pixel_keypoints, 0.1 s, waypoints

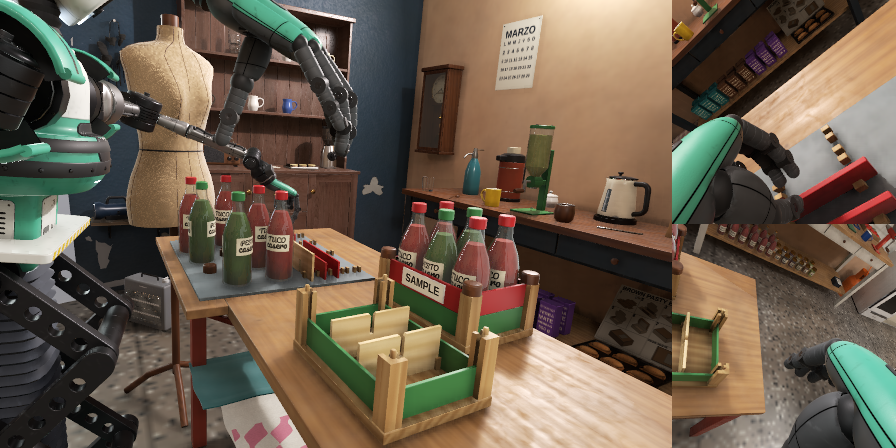R -53 -84 426, -7 97 21, 100 7 -3, 96, tips 15 -12 123, 21 106 124, 4 106 125, -13 107 122, -28 104 102. L -158 -15 1398, -2 97 23, -89 9 -46, 14, tips 15 -32 125, 24 -61 125, 6 -61 125, -10 -41 66, -22 -39 59. Base. Camera 368, 6 -98 -21

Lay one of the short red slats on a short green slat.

R451173500387364500504376502t500500500i500500500m500500500r500500500 L450441501444497500457496503t500500500i500500500m500500500r500500499l501500500 B501500500
